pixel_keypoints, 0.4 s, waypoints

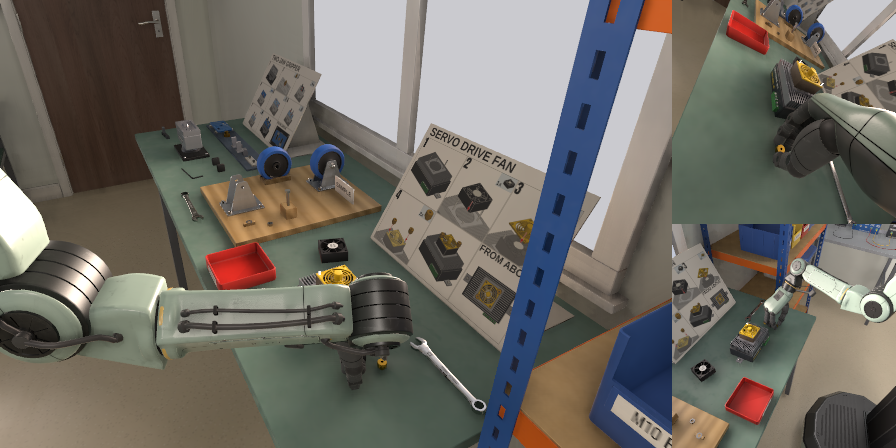R 28 234 734, -1 87 50, 2 -50 87, 10, tips 19 39 148, 31 68 150, 8 68 149, -13 52 68. Camera 592, 0 -86 -50

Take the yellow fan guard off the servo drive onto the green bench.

R520609479518716472516684490t501495501i500509500m500509500r500498509
